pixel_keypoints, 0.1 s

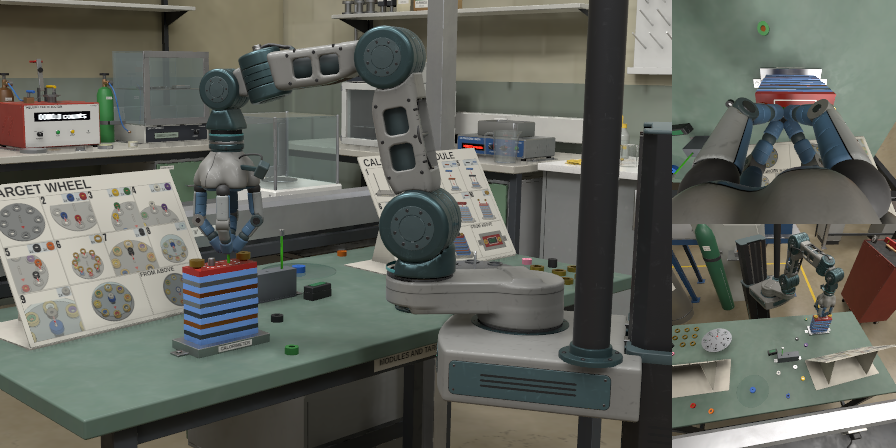R -185 33 1654, -1 99 16, -100 -1 4, 6, tips 0 -13 156, 12 0 157, 0 12 157, -13 0 157. Base. Camera 1342, 1 -99 -16

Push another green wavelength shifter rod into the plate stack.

R391436501397540502386540501t500510495i483500490m500483490r516500491 B500500500
